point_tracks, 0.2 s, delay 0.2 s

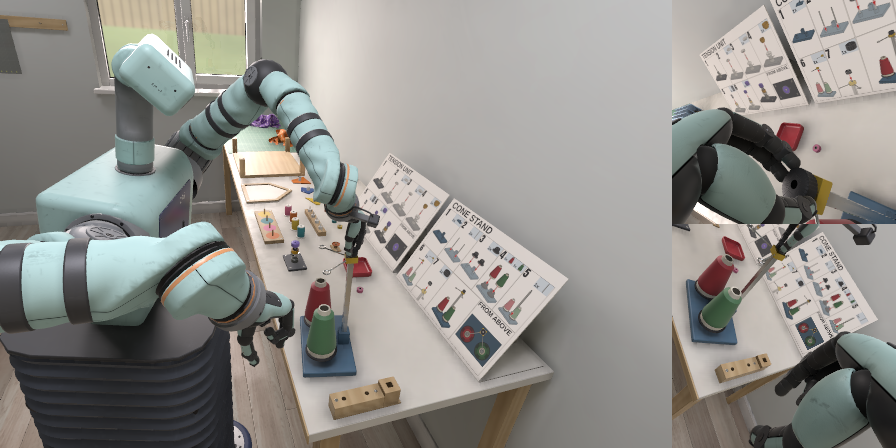R -90 165 519, -8 88 46, 67 -29 68, 18, tips 13 18 104, 13 61 105, 5 37 62. L 34 51 833, -7 89 46, -38 40 -83, 22, tips 13 -22 104, 20 -57 105, 6 -56 105. Base. Camera 701, 8 -89 -46
0: (266.9, 273.2, 0.463)
1: (255.1, 355.8, 0.506)
2: (277.7, 341.1, 0.531)
3: (0.013, 0.018, 0.104)
4: (0.013, 0.061, 0.105)
5: (0.005, 0.037, 0.062)
10: (356.9, 195.0, 0.778)
11: (347.6, 251.6, 0.815)
12: (354.6, 242.6, 0.851)
13: (0.013, -0.022, 0.104)
14: (0.020, -0.057, 0.105)
15: (0.006, -0.056, 0.105)
base: (0.000, 0.000, 0.000)

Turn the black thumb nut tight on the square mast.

0: (266.8, 272.8, 0.464)
1: (254.9, 355.5, 0.506)
2: (277.7, 340.7, 0.532)
3: (0.013, 0.019, 0.104)
10: (356.9, 195.1, 0.780)
11: (345.6, 248.0, 0.829)
12: (356.5, 246.4, 0.839)
13: (0.013, -0.028, 0.103)
14: (0.020, -0.055, 0.104)
15: (0.006, -0.054, 0.104)
